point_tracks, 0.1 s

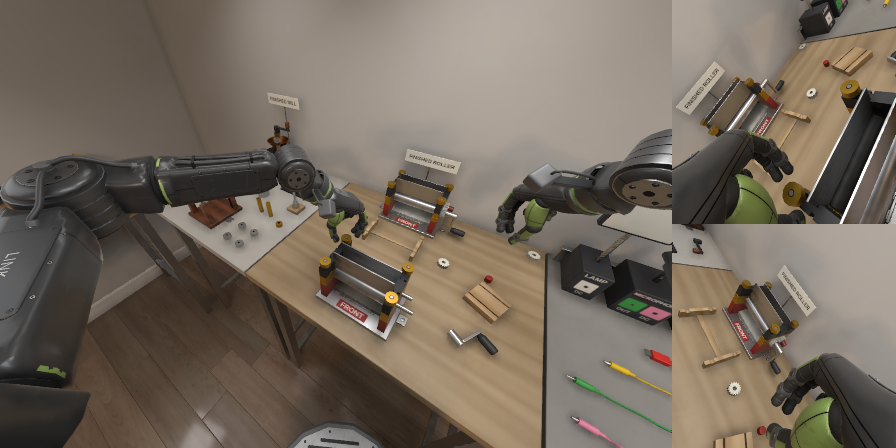R 338 16 450, 0 74 68, 8 -67 73, 16, tips 15 31 124, 24 62 125, 7 62 125, -10 41 66, -22 39 60. L 25 25 564, -1 74 67, -90 29 -33, 37, tips 15 -21 124, 24 -73 125, 6 -73 125, -10 -40 66, -21 -39 60. Base. Camera 550, 0 -74 -67
0: (547.8, 177.7, 0.369)
1: (514.1, 238.2, 0.437)
2: (505.4, 225.2, 0.463)
3: (0.015, 0.031, 0.124)
4: (0.024, 0.062, 0.125)
5: (0.007, 0.062, 0.125)
6: (-0.010, 0.041, 0.066)
7: (-0.022, 0.039, 0.060)
10: (347.3, 192.4, 0.483)
11: (334.7, 236.9, 0.555)
12: (355.6, 229.8, 0.573)
13: (0.015, -0.021, 0.124)
14: (0.024, -0.073, 0.125)
15: (0.006, -0.073, 0.125)
16: (-0.010, -0.040, 0.066)
17: (-0.021, -0.039, 0.060)
base: (0.000, 0.000, 0.000)

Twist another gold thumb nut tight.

0: (547.2, 177.8, 0.369)
1: (513.7, 238.4, 0.437)
2: (504.9, 225.2, 0.464)
4: (0.024, 0.063, 0.125)
6: (-0.010, 0.041, 0.065)
7: (-0.021, 0.039, 0.060)
10: (347.0, 196.1, 0.490)
11: (335.0, 239.7, 0.562)
12: (355.6, 232.4, 0.580)
13: (0.015, -0.020, 0.124)
16: (-0.010, -0.040, 0.067)
